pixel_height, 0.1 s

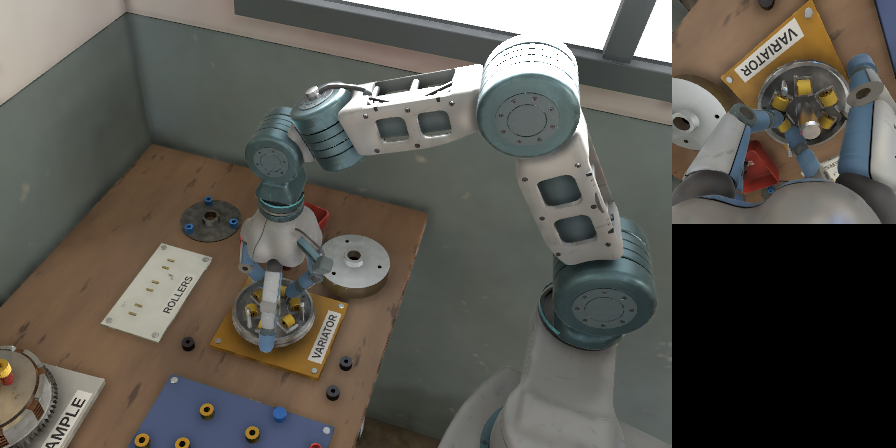R -44 709 604, 0 100 0, -99 0 15, 11, tips 0 -15 157, 103 0 153, 0 15 157, -102 0 154. Camera 764, 4 69 72, 100 -5 0

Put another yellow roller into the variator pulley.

R281286054500500500489t500502499i504500498m500496498r496500497
